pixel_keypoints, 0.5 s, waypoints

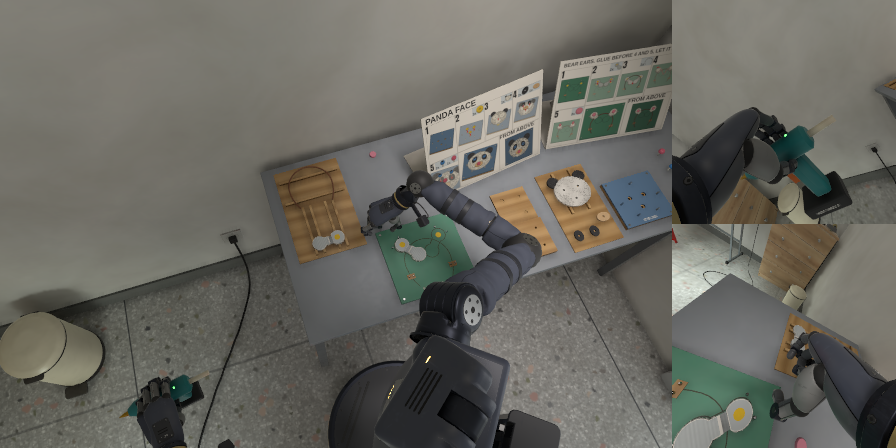R 135 27 1463, 5 53 85, -98 19 -7, 35, tips 15 13 111, 15 81 111, 6 44 74, -10 40 66, -22 39 59. L -362 372 1072, -25 -13 96, 39 90 22, 35, tips 15 -25 124, 21 -74 126, 4 -75 125, -12 -75 121, -27 -70 109. Base. Camera 1440, -1 -40 -92

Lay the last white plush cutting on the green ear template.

R530475499537512495516503504t500500500i500500501m500500500r500500500l500500500 L330793499340762498331740501t501459482i500525493m501511497r500505499l500501500 B500500500
